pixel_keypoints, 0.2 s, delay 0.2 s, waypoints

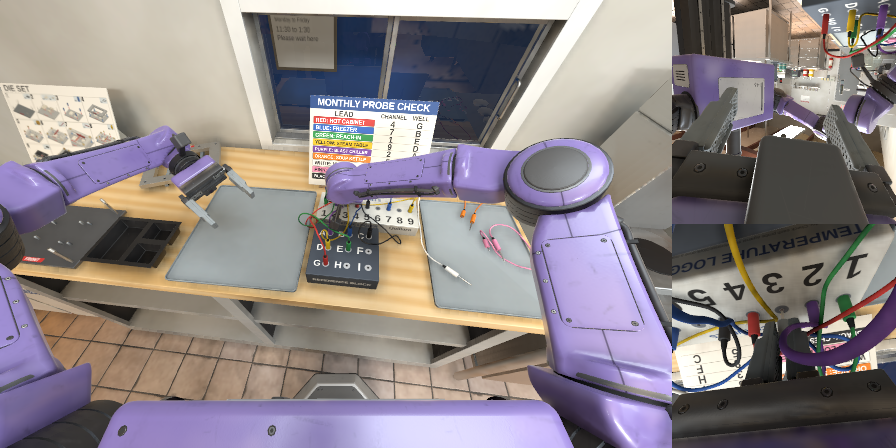R 34 -77 714, 8 6 100, -99 -11 8, 12. L -236 -39 514, 74 66 -7, 64 -68 37, 94. Base. Head 0 52. Camera 596, 0 -62 -78

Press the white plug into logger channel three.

R508453511513465509507464508 L358421500414449501374499502 B500500500 E500499
